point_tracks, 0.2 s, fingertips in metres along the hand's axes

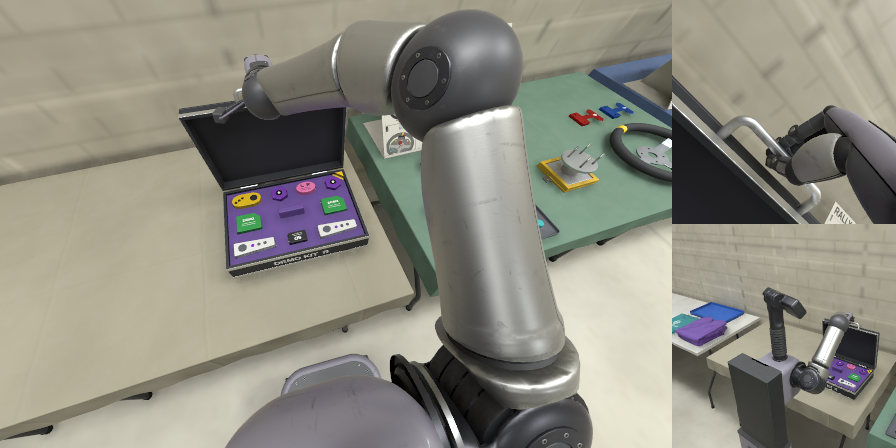R -167 -295 563, -15 -3 99, -21 -98 -6, 0, tips 13 35 103, 18 42 105, 4 39 103, -11 42 102. Base. Head -14 57. Camera 663, 0 -54 -84
0: (249.0, 54.4, 0.444)
1: (260.0, 93.1, 0.564)
2: (257.9, 83.9, 0.562)
3 thumb: (0.013, 0.035, 0.103)
4 index: (0.018, 0.042, 0.105)
5 middle: (0.004, 0.039, 0.103)
6 ring: (-0.011, 0.042, 0.102)
base: (0.000, 0.000, 0.000)
head: (-0.250, 0.999)

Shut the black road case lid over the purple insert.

0: (252.1, 73.2, 0.411)
1: (264.3, 115.1, 0.529)
2: (262.3, 105.8, 0.530)
3 thumb: (0.017, 0.062, 0.088)
4 index: (0.016, 0.024, 0.096)
5 middle: (0.004, 0.034, 0.100)
6 ring: (-0.010, 0.038, 0.100)
